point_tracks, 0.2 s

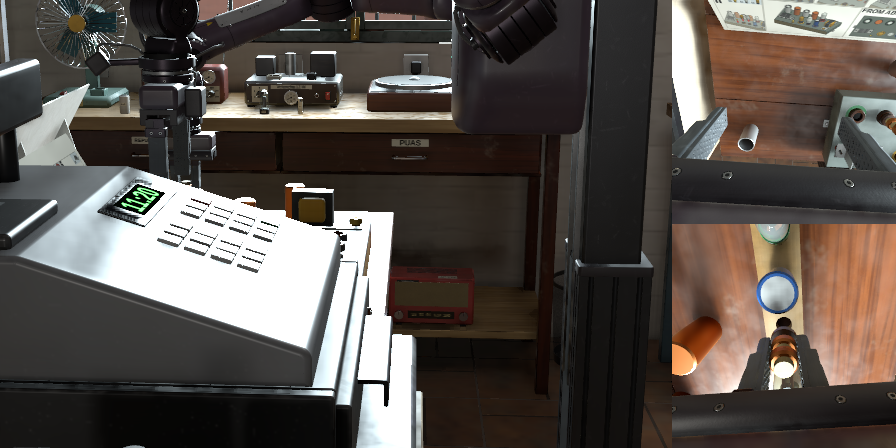R -281 -52 2064, 1 97 25, -100 -1 7, 24. L -210 -62 1400, 0 97 25, 9 -25 96, 110. Base. Camera 561, 0 -97 -26
0: (182.7, 132.4, 2.034)
1: (197.0, 195.5, 2.063)
2: (174.0, 195.4, 2.066)
10: (166.7, 80.5, 1.370)
11: (182.1, 164.2, 1.463)
12: (158.5, 185.8, 1.337)
base: (0.000, 0.000, 0.000)

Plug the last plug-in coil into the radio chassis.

0: (183.2, 108.1, 2.015)
1: (194.4, 172.1, 2.044)
2: (178.0, 172.0, 2.047)
10: (167.1, 80.4, 1.369)
11: (182.4, 164.1, 1.462)
12: (158.9, 185.7, 1.337)
